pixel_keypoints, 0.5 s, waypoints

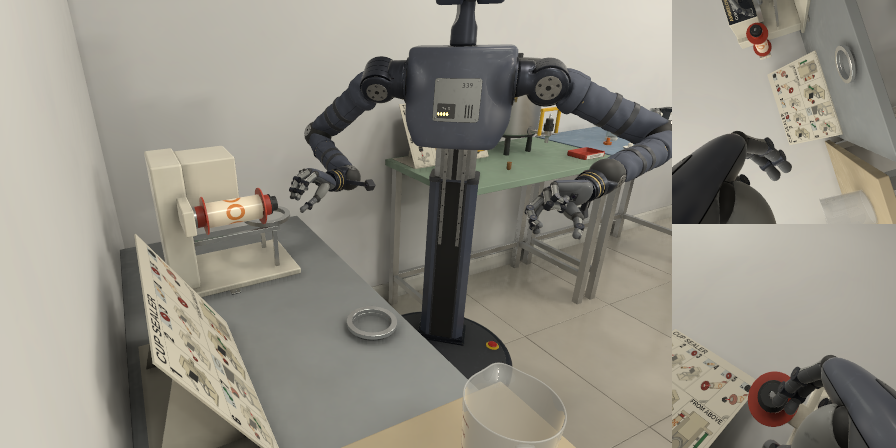R -92 -58 1177, -54 73 -42, -35 -65 -68, 32, tips 15 23 124, 24 70 126, 6 71 125, -10 40 66, -21 39 60. L 447 11 921, -30 68 -67, 95 21 -22, 58, tips 15 -10 124, 24 -83 125, 7 -83 125, -10 -40 66, -21 -39 59. Base. Camera 634, -2 -92 -40

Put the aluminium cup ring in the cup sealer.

R515465402507538438502534423t500500500i500500499m500500500r500499499l501500500 L717451500740513499696500501t500500500i500500500m500500500r500500500l499500500 B500500500
